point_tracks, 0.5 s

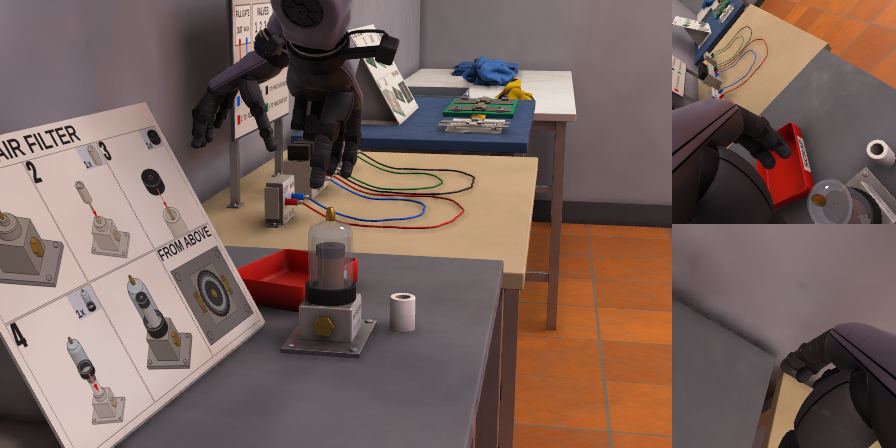R -150 -122 1578, 0 97 23, -94 -8 33, 96, tips 15 -12 123, 26 105 124, 5 106 125, -16 106 122, -40 102 103. L -8 -60 1191, -14 96 23, -26 18 -95, 76, tips 15 -1 125, 25 -92 126, 5 -92 125, -11 -40 66, -27 -37 59. Base. Camera 410, 0 -97 -23
0: (231.9, 58.8, 1.551)
1: (269.5, 142.6, 1.559)
2: (198.5, 138.4, 1.598)
3: (0.015, -0.012, 0.123)
4: (0.026, 0.105, 0.124)
5: (0.005, 0.106, 0.125)
6: (-0.016, 0.106, 0.122)
7: (-0.040, 0.102, 0.103)
10: (343.6, 62.1, 1.164)
11: (316.2, 175.2, 1.146)
12: (338.9, 163.4, 1.237)
13: (0.015, -0.001, 0.125)
14: (0.025, -0.092, 0.126)
15: (0.005, -0.092, 0.125)
16: (-0.011, -0.040, 0.066)
17: (-0.027, -0.037, 0.059)
base: (0.000, 0.000, 0.000)

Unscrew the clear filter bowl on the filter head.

0: (231.6, 58.6, 1.551)
1: (269.2, 142.3, 1.559)
2: (198.2, 138.2, 1.598)
10: (330.1, 124.6, 1.185)
11: (296.7, 233.0, 1.195)
12: (362.3, 226.3, 1.228)
13: (0.015, -0.009, 0.124)
14: (0.024, -0.084, 0.125)
15: (0.005, -0.084, 0.125)
16: (-0.011, -0.040, 0.067)
17: (-0.027, -0.037, 0.060)
